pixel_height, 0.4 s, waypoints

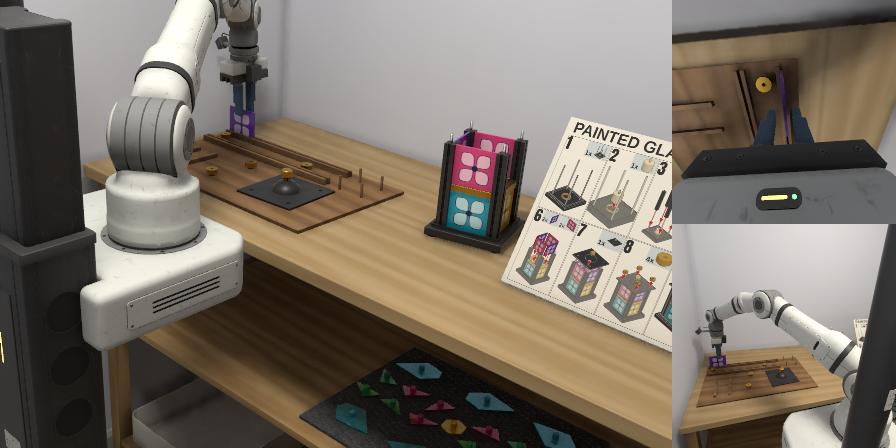R -189 540 1940, 2 100 3, 67 -4 74, 23. Base. Camera 626, 2 39 92, 100 -6 0

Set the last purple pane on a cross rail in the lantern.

R244110082500501500477 B500500500
